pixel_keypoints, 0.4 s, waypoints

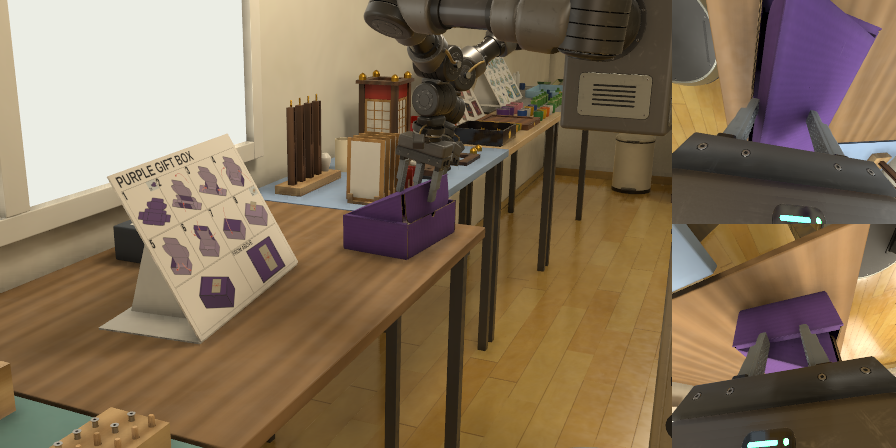R 214 -77 1944, -22 97 -10, 85 14 -51, 43. L 176 -72 1814, -15 92 36, -84 -31 45, 67. Base. Camera 546, 0 -96 -27

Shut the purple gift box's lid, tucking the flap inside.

R599379500576450501602455499 L582380506566459499600463498 B500500500
